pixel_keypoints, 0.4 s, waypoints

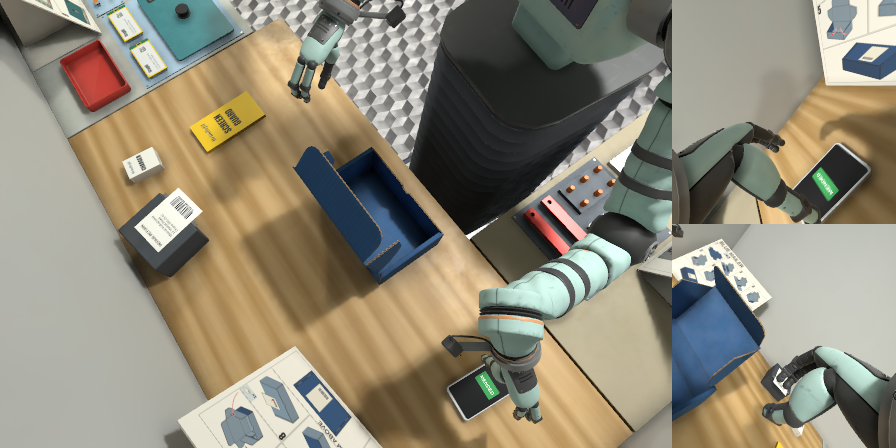R -37 -225 702, -15 52 84, -63 60 -49, 30, tips 12 18 105, 18 61 105, 4 61 105. L 268 261 676, 6 33 94, -46 -83 32, 81, tips 13 8 104, 17 -86 105, 3 -86 105. Base. Camera 841, -5 -32 -95

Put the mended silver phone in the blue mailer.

R487197498489286500467308497t500500500m500500500 L671739647634699621667776626t500500500i500500500m500500500 B500500500
